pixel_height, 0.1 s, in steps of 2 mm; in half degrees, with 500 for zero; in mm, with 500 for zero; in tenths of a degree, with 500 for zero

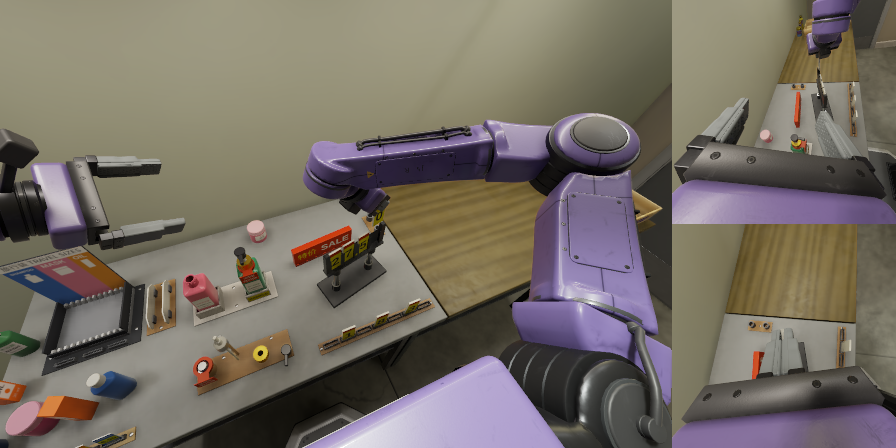R 101 424 420, 52 76 40, 60 0 -80, 4. L -260 276 287, 66 44 62, 47 41 -78, 94. Base. Camera 1555, 0 76 64, 100 0 0

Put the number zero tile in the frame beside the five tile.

R378205563500503500496 L162195640500500500500 B500500500
